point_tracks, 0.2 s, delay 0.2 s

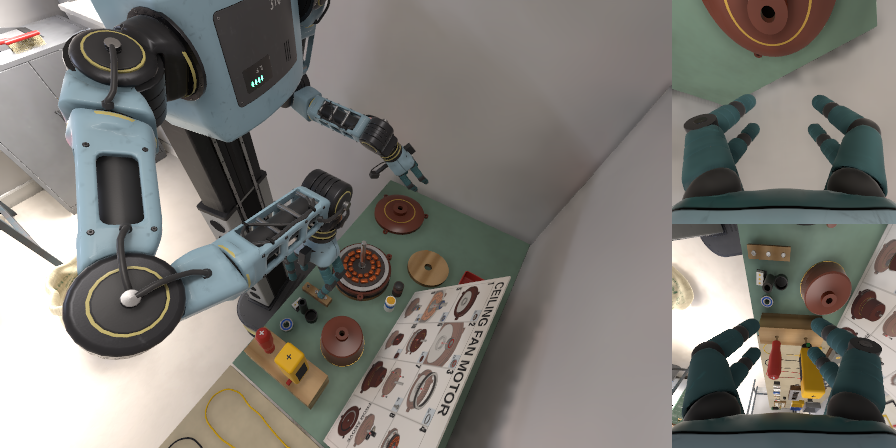R -50 115 647, -15 74 65, 84 45 -31, 53, tips 19 -33 131, 19 36 131, -19 36 131, -19 -36 131. L 236 -145 924, 61 35 71, -25 -77 59, 57, tips 18 37 131, 19 -37 131, -19 -37 131, -19 37 131. Base. Camera 1583, -2 -61 -79
0: (317.9, 237.1, 0.569)
1: (297.5, 269.0, 0.658)
2: (325.6, 286.2, 0.636)
3: (0.019, -0.033, 0.131)
4: (0.019, 0.036, 0.131)
5: (-0.019, 0.036, 0.131)
6: (-0.019, -0.036, 0.131)
10: (394.4, 154.9, 0.839)
11: (408.4, 166.5, 0.947)
12: (418.7, 183.8, 0.902)
13: (0.018, 0.037, 0.131)
14: (0.019, -0.037, 0.131)
15: (-0.019, -0.037, 0.131)
16: (-0.019, 0.037, 0.131)
base: (0.000, 0.000, 0.000)

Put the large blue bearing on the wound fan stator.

0: (303.3, 251.8, 0.625)
1: (281.9, 286.2, 0.695)
2: (301.2, 300.4, 0.675)
3: (0.019, -0.025, 0.130)
4: (0.019, 0.024, 0.130)
5: (-0.019, 0.024, 0.130)
6: (-0.019, -0.024, 0.130)
14: (0.019, -0.037, 0.130)
